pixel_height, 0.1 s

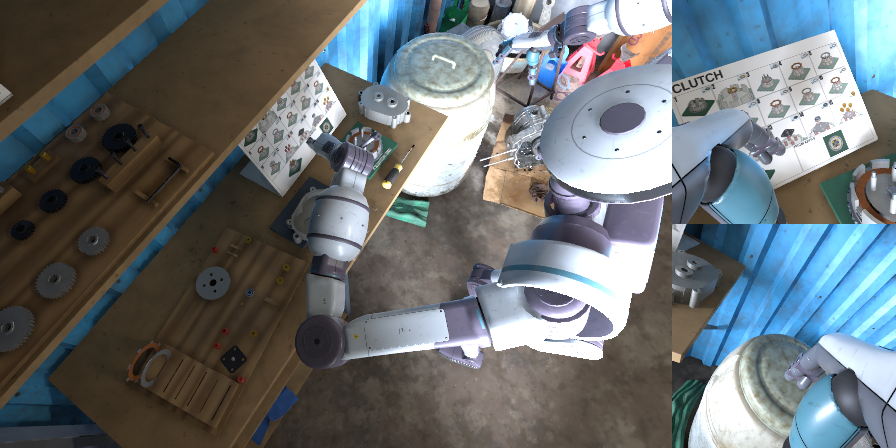R 566 1034 1075, 0 100 0, -68 0 73, 119, tips 21 -14 152, 30 130 154, 6 130 155. L -55 1030 731, 10 95 30, 79 11 -61, 119, tips 21 14 151, 34 -130 154, 9 -130 155. Base. Camera 1185, -5 90 43, 100 5 0

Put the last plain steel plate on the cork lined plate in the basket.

R514069151500500500500t500500500 L324169156507485495500i500500501m500500500 B500500500
